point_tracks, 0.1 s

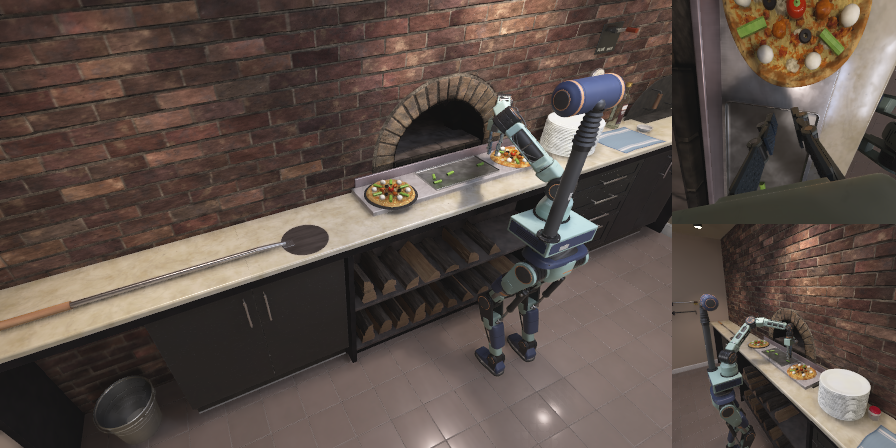R 869 -403 2033, 7 80 60, 74 36 -57, 28. Base. Camera 1030, -5 -80 -60
0: (496.3, 129.5, 1.962)
1: (487.9, 149.0, 2.047)
2: (496.3, 151.2, 2.020)
base: (0.000, 0.000, 0.000)

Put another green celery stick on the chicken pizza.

0: (489.4, 131.0, 1.968)
1: (481.5, 150.3, 2.055)
2: (489.2, 152.9, 2.024)
